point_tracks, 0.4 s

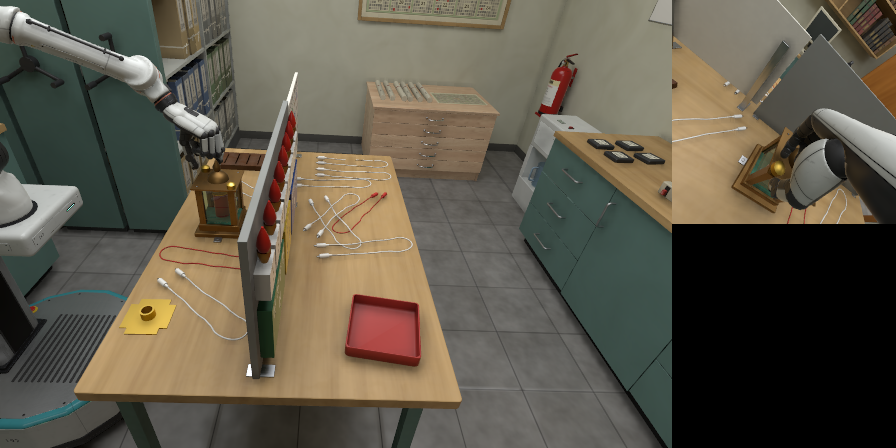R -407 -186 1207, -5 87 49, 100 3 3, 24, tips 21 35 177, 21 98 178, 9 62 106, -14 57 94, -30 56 85. Base. Camera 753, 6 -82 -57
0: (199.4, 124.8, 1.148)
1: (197.2, 162.8, 1.206)
2: (211.3, 163.4, 1.208)
3: (0.021, 0.035, 0.177)
4: (0.021, 0.098, 0.178)
5: (0.009, 0.062, 0.106)
6: (-0.014, 0.057, 0.094)
7: (-0.030, 0.056, 0.085)
base: (0.000, 0.000, 0.000)

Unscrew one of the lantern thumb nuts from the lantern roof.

0: (199.4, 124.8, 1.147)
1: (197.2, 162.9, 1.205)
2: (211.3, 163.5, 1.207)
4: (0.022, 0.098, 0.178)
